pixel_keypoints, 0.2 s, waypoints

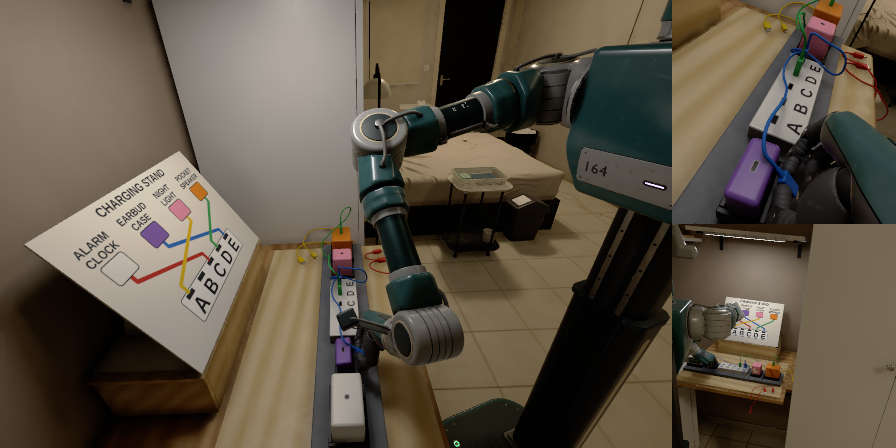R 42 252 574, -32 83 46, 0 -48 87, 1, tips 18 35 106, 18 58 108, 6 45 62, -11 43 56, -22 42 51. Base. Camera 556, -5 -87 -49

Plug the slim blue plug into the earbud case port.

R546628499521699502522688494t502506498i502492495m500500501r500500500l501500501 B500500500
